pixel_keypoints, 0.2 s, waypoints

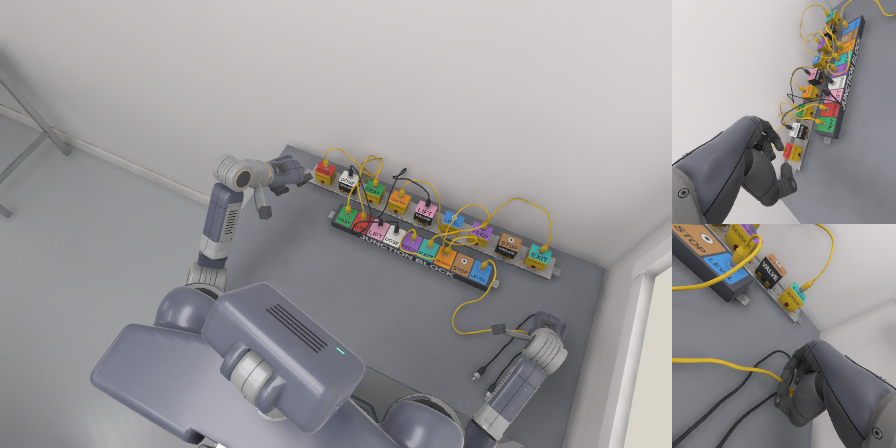R 517 292 1196, 18 55 82, 47 -78 42, 0, tips 18 38 107, 19 52 108, 7 45 66, -10 42 58, -21 41 53. L -113 -95 1211, 0 24 97, -91 40 -9, 10, tips 17 -29 106, 17 -65 108, 6 -43 74, -10 -40 66, -22 -39 60. Base. Camera 1236, -3 -49 -87

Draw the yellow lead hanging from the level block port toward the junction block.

R699644486689675488691665488t500504498i501496498m500500500r500500499l500500499 L451421500449449500462440500t499500500i500500499m500500501r500500500l501499499 B500500500
